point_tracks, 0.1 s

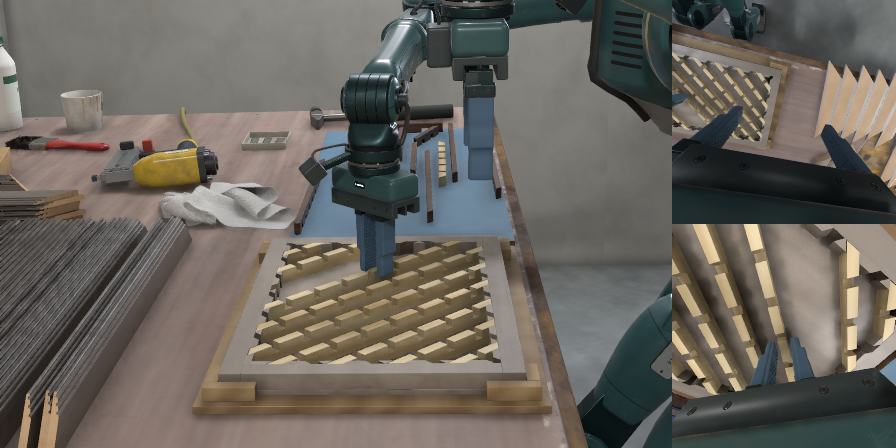R 51 49 1405, 4 95 30, -65 -20 73, 20. L 129 -69 1020, 4 95 31, -8 31 -95, 110. Base. Camera 516, -4 -95 -30
0: (373.0, 169.5, 1.369)
1: (386.5, 265.8, 1.390)
2: (364.8, 258.5, 1.420)
10: (476.7, 14.6, 0.983)
11: (479.8, 166.3, 0.958)
12: (473.6, 130.5, 1.082)
base: (0.000, 0.000, 0.000)

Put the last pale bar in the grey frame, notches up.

0: (374.9, 137.3, 1.376)
1: (388.6, 233.6, 1.397)
2: (366.5, 227.1, 1.426)
10: (476.8, 14.5, 0.983)
11: (480.0, 166.2, 0.958)
12: (473.7, 130.5, 1.082)
